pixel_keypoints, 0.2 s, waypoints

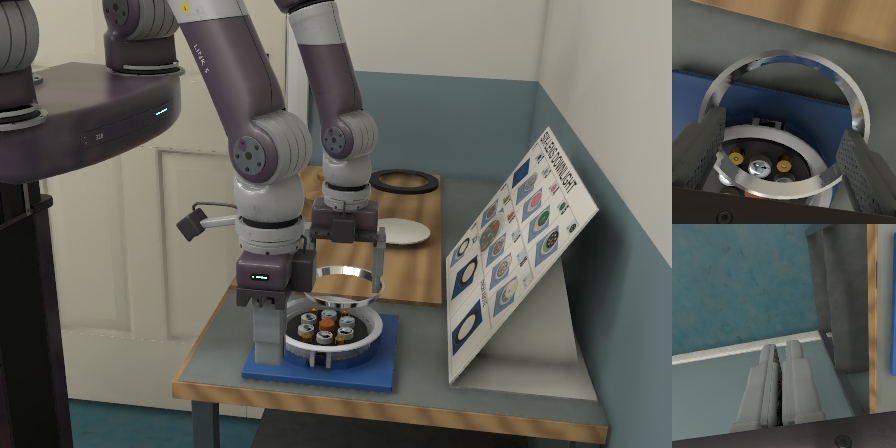R -70 135 803, -3 93 36, 13 -35 93, 7. L 10 84 1126, -4 93 36, 100 7 -7, 90. Base. Camera 553, 4 -93 -36

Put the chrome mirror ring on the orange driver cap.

R434531500430696497437674502 L500491453536611453457602454 B500500500
